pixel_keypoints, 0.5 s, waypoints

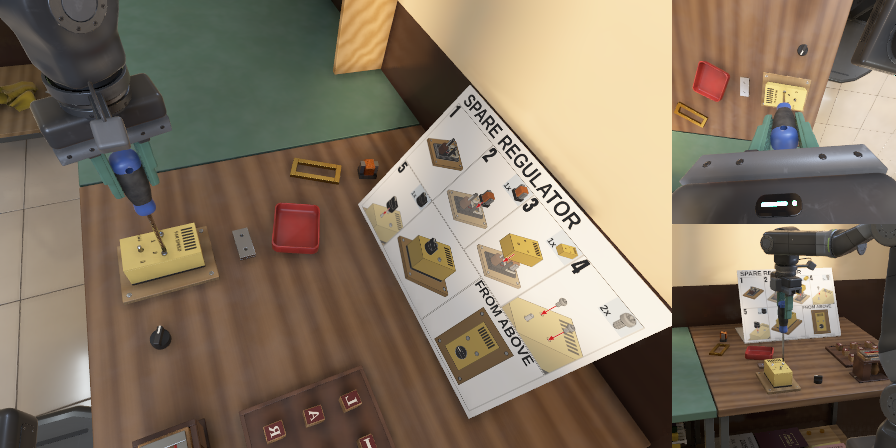R -247 -53 482, -12 58 81, -80 42 -42, 31. Camera 1363, 12 -58 -81

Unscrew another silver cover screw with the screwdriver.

R265310502313445470286421532
